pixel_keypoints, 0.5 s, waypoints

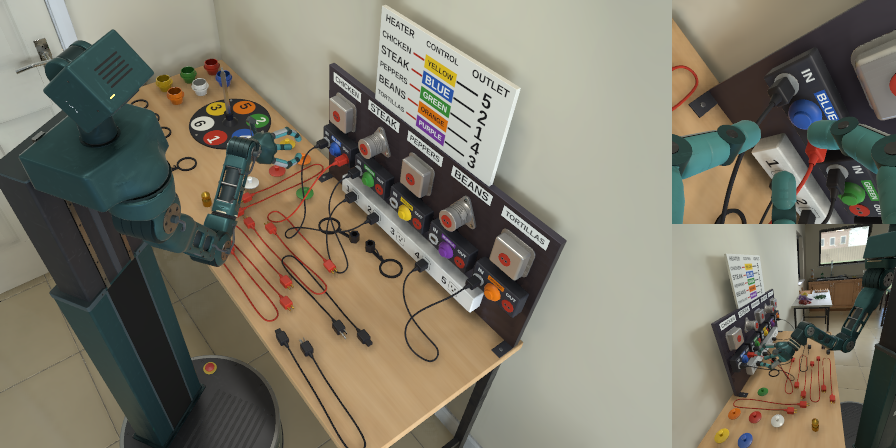R -125 -229 1687, 74 -12 66, 67 12 -73, 39, tips 0 -28 152, 24 14 152, -24 14 152. Base. Camera 1308, 1 -68 -73

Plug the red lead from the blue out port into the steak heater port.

R426405494458423484465429478t500501500i500500500m500500500
